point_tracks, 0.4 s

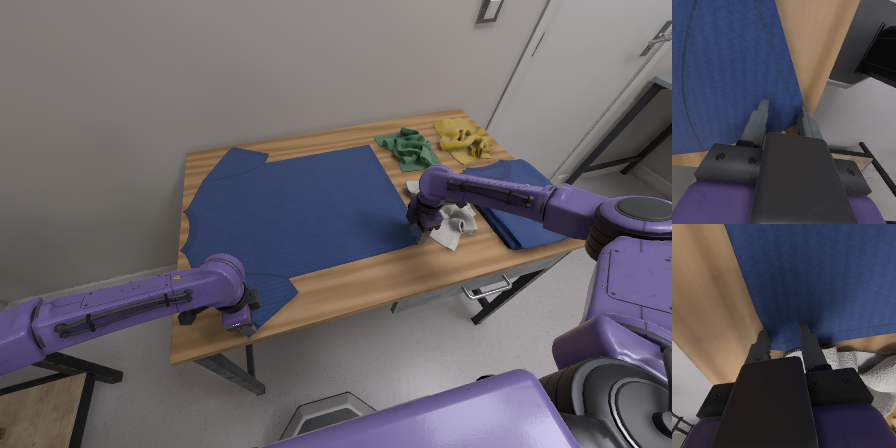R 239 29 807, 0 61 79, -28 -76 59, 43. L -210 229 651, 0 62 79, 28 75 -59, 43. Base. Head -14 52. Camera 1488, 0 -62 -79
0: (426.2, 206.0, 0.712)
1: (420.3, 241.3, 0.788)
2: (410.6, 224.7, 0.825)
10: (232.5, 298.5, 0.556)
11: (248.7, 331.7, 0.632)
12: (246.3, 306.3, 0.669)
base: (0.000, 0.000, 0.000)
head: (-0.244, 0.907)

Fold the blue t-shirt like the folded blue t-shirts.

0: (426.0, 206.3, 0.713)
1: (419.4, 240.2, 0.792)
2: (411.2, 226.0, 0.824)
10: (232.7, 298.8, 0.558)
11: (248.7, 330.0, 0.636)
12: (246.6, 308.2, 0.668)
